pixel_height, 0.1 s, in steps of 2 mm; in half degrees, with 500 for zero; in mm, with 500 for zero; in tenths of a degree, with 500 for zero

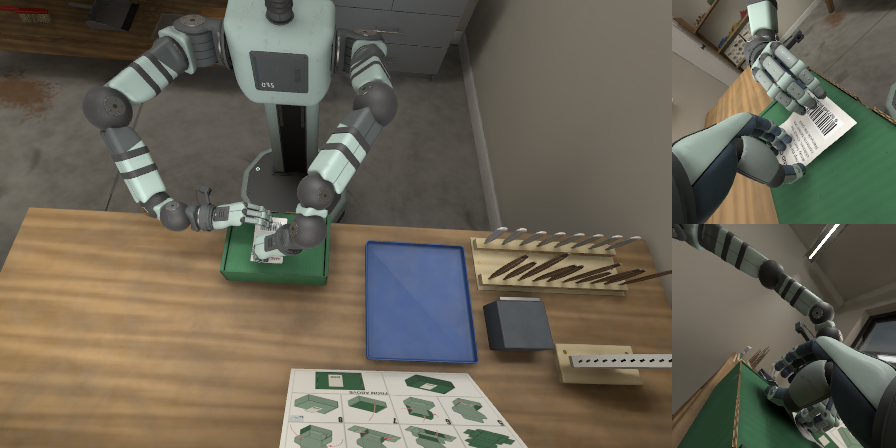R -117 757 350, 82 57 3, 57 -82 -8, 22, tips 11 20 104, 17 55 105, 3 56 105, -11 55 102. L -89 774 277, 10 99 10, 99 -10 5, 30, tips 12 -18 104, 18 -61 105, 4 -59 104, -11 -61 102. Base. Camera 1687, 7 91 41, 100 -7 0

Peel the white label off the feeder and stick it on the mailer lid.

R263216465510500501507t503495500i500501500m500501500r500501500 L275249453501500499503t500500500i500500500m499494504r500499500 B500500500
